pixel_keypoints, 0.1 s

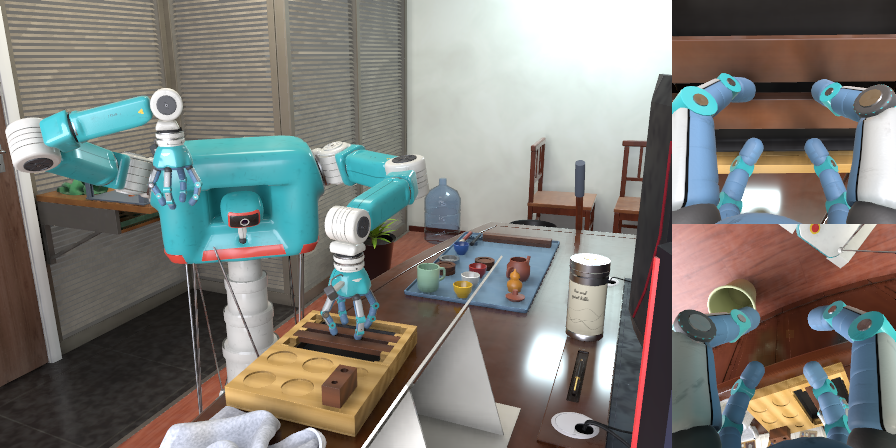R -358 -53 1313, 3 96 27, 100 -1 -8, 51, tips 0 -32 123, 32 0 123, 0 32 123, -32 0 123. L 30 206 1179, 3 96 27, -94 13 -33, 55, tips 0 35 124, 36 0 124, 0 -34 123, -33 0 123. Base. Camera 564, -3 -96 -26

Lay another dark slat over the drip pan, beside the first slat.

R336385500326464500358463500t500500501i500500500m500500500r500500500 L518556502501645499538633504t500501500i501500500m500500500r499500500 B500500500
